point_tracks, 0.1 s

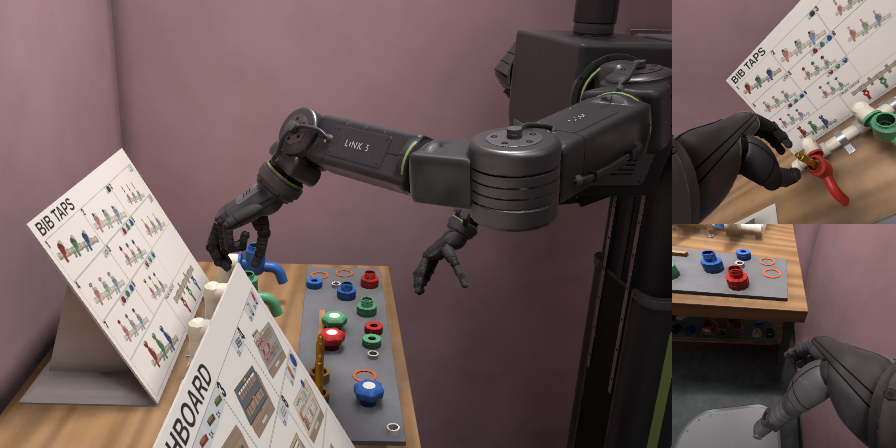R 216 128 1452, 6 97 -23, -89 16 43, 81, tips 13 -10 103, 18 89 104, 3 90 105, -11 90 102, -24 88 86. L -133 51 990, -3 94 33, 99 -1 10, 26, tips 12 -20 105, 20 -59 105, 5 -59 105, -8 -34 55, -18 -33 50. Camera 570, 3 -94 -33
0: (434.5, 228.4, 1.479)
1: (463.7, 282.3, 1.430)
2: (417.0, 288.1, 1.473)
3: (0.013, -0.010, 0.103)
4: (0.018, 0.089, 0.104)
5: (0.003, 0.090, 0.105)
6: (-0.011, 0.090, 0.102)
7: (-0.024, 0.088, 0.086)
10: (238.8, 177.1, 0.951)
11: (256.8, 259.5, 0.993)
12: (223.7, 259.9, 0.988)
13: (0.012, -0.020, 0.105)
14: (0.020, -0.059, 0.105)
15: (0.005, -0.059, 0.105)
16: (-0.008, -0.034, 0.055)
17: (-0.018, -0.033, 0.050)

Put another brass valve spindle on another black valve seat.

0: (434.6, 228.3, 1.479)
1: (463.7, 282.3, 1.430)
2: (417.1, 288.1, 1.473)
10: (271.5, 186.9, 0.949)
11: (288.5, 269.0, 0.991)
12: (255.2, 269.5, 0.986)
17: (-0.018, -0.033, 0.049)
